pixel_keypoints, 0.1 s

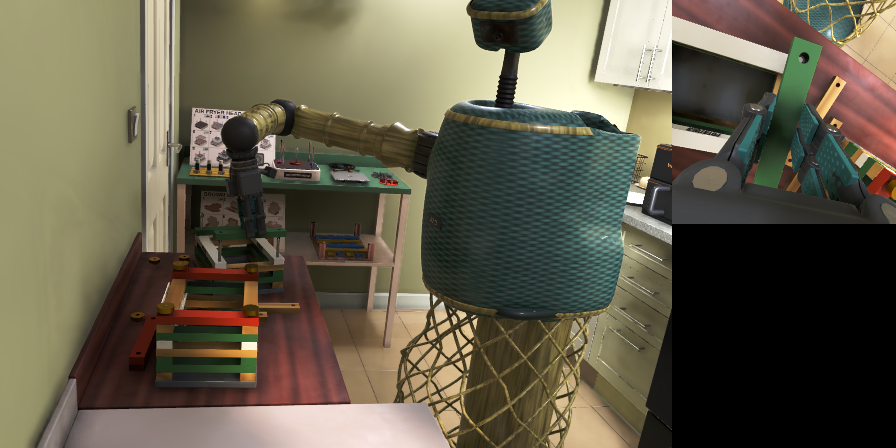R -205 8 1473, 10 95 30, 41 23 -88, 27. Base. Camera 626, 9 -95 -29

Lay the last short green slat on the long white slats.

R410435501415504493418507509 B500500500
